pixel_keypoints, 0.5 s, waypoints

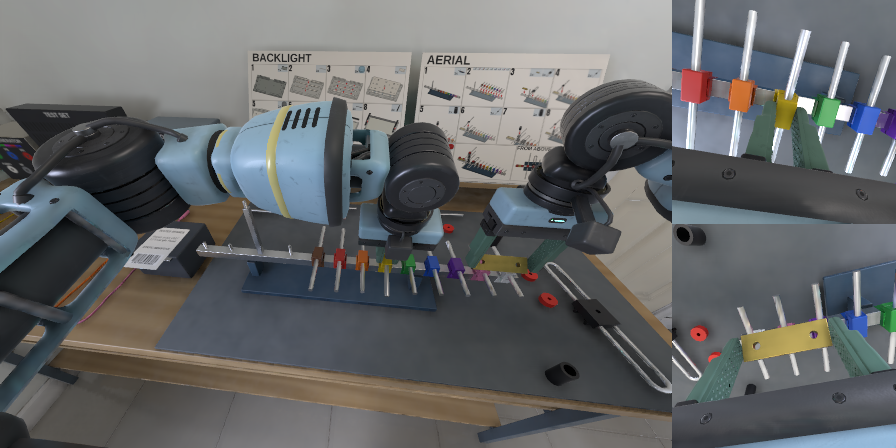R 267 59 357, 0 74 67, -99 -7 7, 83. L 94 59 409, 4 56 83, 99 7 -10, 17. Base. Camera 433, 0 -75 -67

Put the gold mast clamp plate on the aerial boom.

R714462498696557500635550498 L561468586555544529544543525
